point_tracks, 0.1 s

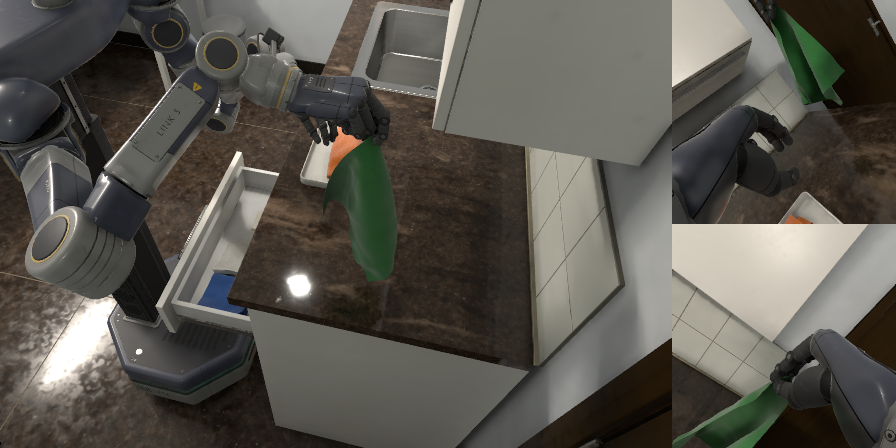R 55 -132 702, 54 59 61, 83 -24 -50, 0, tips 15 42 124, 24 49 125, 6 53 124, -10 43 56, -22 41 51. L -30 -188 1016, 36 85 39, -57 -13 81, 29, tips 15 -25 124, 24 -69 126, 6 -69 126, -10 -40 66, -21 -39 60. Base. Camera 1761, 3 -62 -79
0: (328.1, 72.9, 0.629)
1: (365.8, 137.3, 0.707)
2: (377.4, 132.9, 0.697)
3: (0.015, 0.042, 0.124)
4: (0.024, 0.049, 0.125)
5: (0.006, 0.053, 0.124)
6: (-0.010, 0.043, 0.056)
7: (-0.022, 0.041, 0.051)
10: (300.2, 83.6, 0.969)
11: (315.3, 137.0, 1.036)
12: (327.7, 136.6, 0.996)
13: (0.015, -0.025, 0.124)
14: (0.024, -0.069, 0.126)
15: (0.006, -0.069, 0.126)
16: (-0.010, -0.040, 0.066)
17: (-0.021, -0.039, 0.060)
base: (0.000, 0.000, 0.000)

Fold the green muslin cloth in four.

0: (316.7, 55.2, 0.614)
1: (356.5, 123.1, 0.692)
2: (368.1, 118.3, 0.682)
3: (0.017, 0.056, 0.118)
4: (0.021, 0.041, 0.122)
5: (0.005, 0.048, 0.122)
6: (-0.011, 0.043, 0.056)
7: (-0.021, 0.041, 0.052)
10: (299.9, 83.4, 0.969)
11: (315.2, 136.8, 1.035)
12: (327.4, 136.4, 0.996)
13: (0.015, -0.026, 0.124)
15: (0.006, -0.069, 0.125)
